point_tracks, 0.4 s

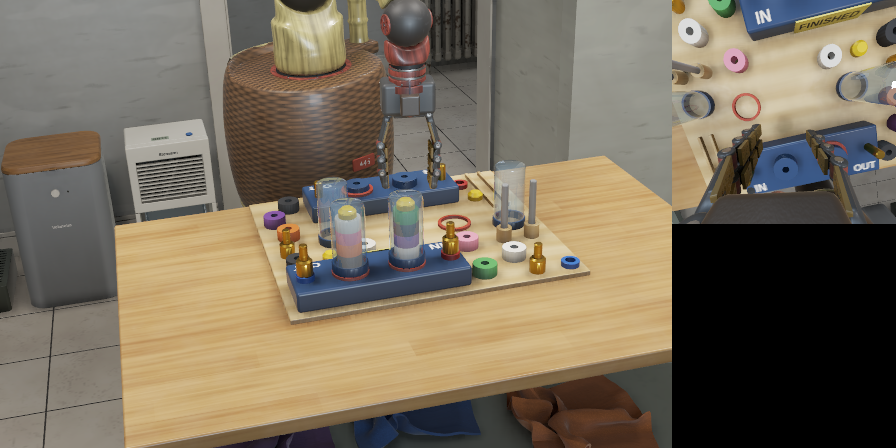R 129 -86 1717, 5 90 43, -100 6 -2, 71. Base. Camera 769, -6 -90 -44
0: (406.7, 110.8, 1.665)
1: (433.0, 173.4, 1.718)
2: (382.3, 176.4, 1.716)
base: (0.000, 0.000, 0.000)

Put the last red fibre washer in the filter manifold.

0: (446.4, 126.7, 1.641)
1: (472.1, 189.6, 1.693)
2: (420.9, 193.1, 1.691)
